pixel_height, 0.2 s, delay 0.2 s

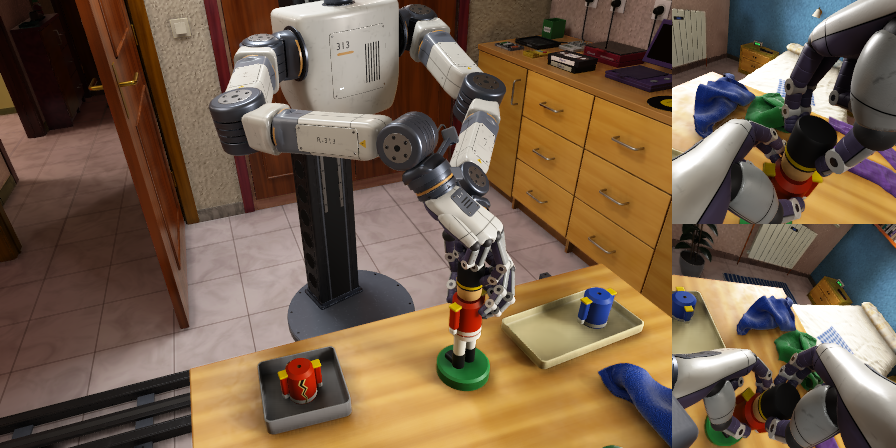R 173 474 609, -1 100 0, 81 1 -59, 34, tips 14 22 125, 24 71 126, 6 72 126, -10 40 58, -21 40 53. L 176 543 612, -50 61 -61, -77 0 64, 41, tips 15 -18 124, 24 -74 126, 7 -74 125, -10 -43 56, -22 -41 51. Base. Camera 697, -4 53 85, 100 7 0

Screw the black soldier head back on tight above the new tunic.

R470269222500589500485t502509498i499496499m500494498r500501501l500501500 L469303150500500500485t500472493i497515497m499515496r500500500l501500500
